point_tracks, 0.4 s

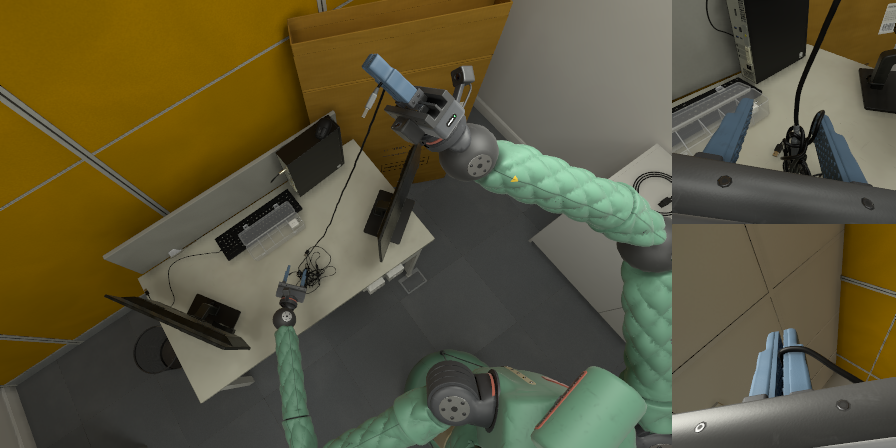R 51 -202 520, -74 -44 -51, -37 -36 85, 3. L -159 188 1633, 16 -82 55, 96 25 8, 55. Camera 1830, -8 -32 -94
0: (431.9, 119.1, 0.581)
1: (378.5, 65.5, 0.510)
2: (370.4, 65.0, 0.529)
10: (288.8, 297.0, 1.566)
11: (304.6, 271.9, 1.636)
12: (286.5, 267.4, 1.630)

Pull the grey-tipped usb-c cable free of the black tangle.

0: (432.8, 116.4, 0.574)
1: (378.3, 61.7, 0.505)
2: (371.2, 61.4, 0.522)
10: (291.1, 301.9, 1.558)
11: (311.5, 277.6, 1.629)
12: (284.1, 270.9, 1.620)
